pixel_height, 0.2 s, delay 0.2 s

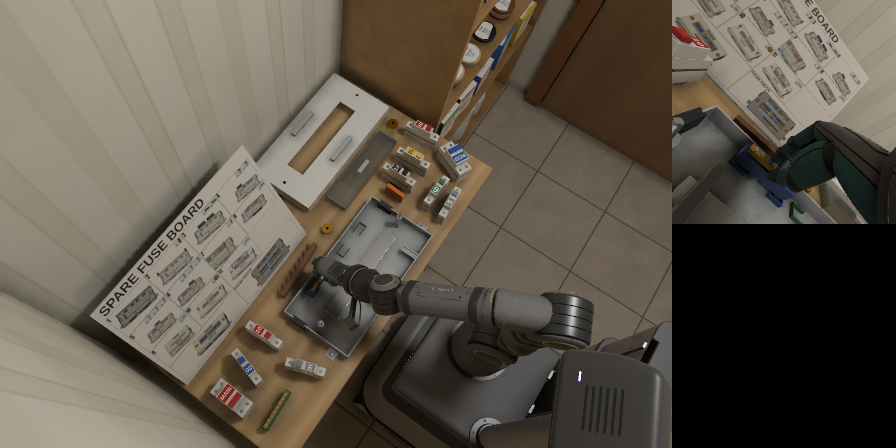R 4 1240 369, -17 97 16, -76 -23 60, 4, tips 12 29 105, 20 45 106, 6 46 105. Base. Camera 1290, 2 93 37, 100 -3 0

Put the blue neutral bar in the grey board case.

R323274047494500502496t501510497i499494498m500497499 B500500500
